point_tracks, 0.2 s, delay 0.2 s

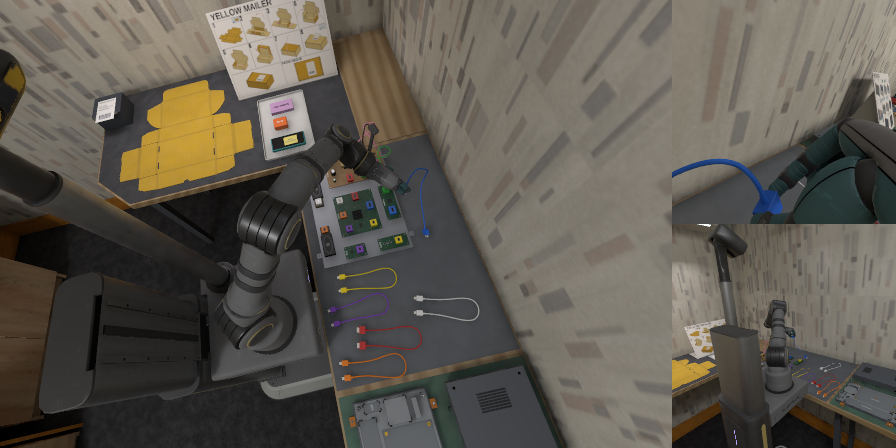R 179 -97 796, 66 21 72, 46 65 -60, 9, tips 13 23 105, 13 51 106, 5 38 55. Base. Camera 903, -12 -39 -91
0: (378.2, 170.4, 0.709)
1: (400.5, 182.6, 0.805)
2: (407.1, 189.0, 0.787)
3: (0.013, 0.023, 0.105)
4: (0.013, 0.051, 0.106)
5: (0.005, 0.038, 0.055)
base: (0.000, 0.000, 0.000)

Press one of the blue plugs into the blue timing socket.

0: (361.8, 189.6, 0.796)
1: (392.7, 193.3, 0.871)
2: (395.3, 198.8, 0.861)
3: (0.014, 0.029, 0.104)
4: (0.014, 0.045, 0.104)
5: (0.005, 0.038, 0.054)
